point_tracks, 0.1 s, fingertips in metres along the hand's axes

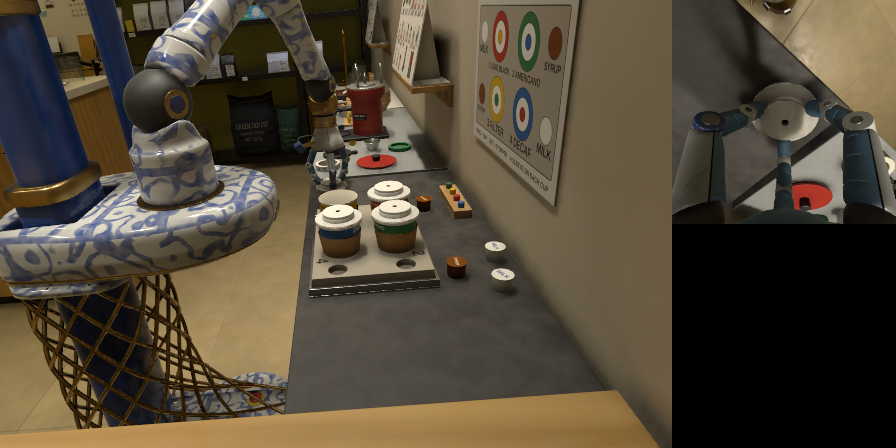R -14 -121 1259, 9 90 43, -16 -41 90, 53, tips 0 -33 147, 31 18 147, -30 18 147. Base. Camera 453, -9 -90 -43
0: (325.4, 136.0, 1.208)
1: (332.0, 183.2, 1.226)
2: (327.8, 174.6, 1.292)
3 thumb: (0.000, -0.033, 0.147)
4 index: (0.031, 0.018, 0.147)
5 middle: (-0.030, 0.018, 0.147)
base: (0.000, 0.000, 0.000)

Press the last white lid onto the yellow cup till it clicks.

0: (325.3, 136.0, 1.208)
1: (331.5, 182.3, 1.233)
2: (328.3, 175.6, 1.285)
3 thumb: (0.000, -0.025, 0.144)
4 index: (0.020, 0.011, 0.143)
5 middle: (-0.019, 0.011, 0.143)
